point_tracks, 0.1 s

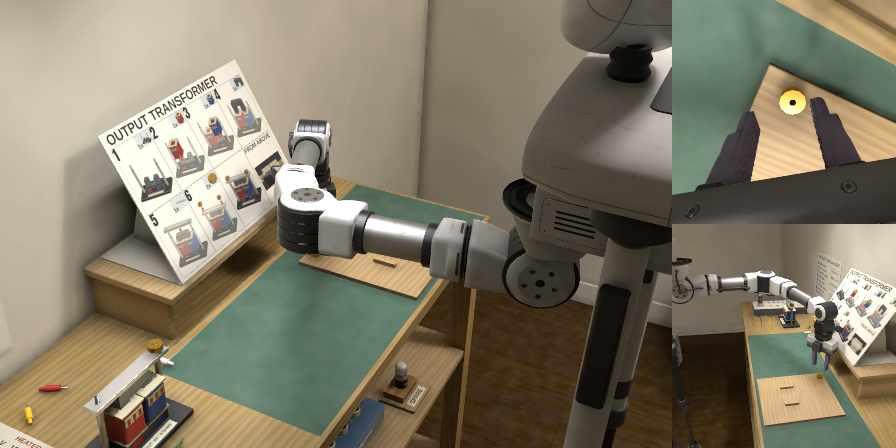R -48 22 1776, -1 86 52, -18 -51 84, 44. Base. Camera 1016, 0 -85 -52
0: (311.9, 182.6, 1.714)
1: (314.5, 241.6, 1.750)
2: (309.7, 225.7, 1.803)
base: (0.000, 0.000, 0.000)

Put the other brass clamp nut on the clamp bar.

0: (313.5, 187.1, 1.725)
1: (316.2, 245.5, 1.762)
2: (311.2, 229.3, 1.815)
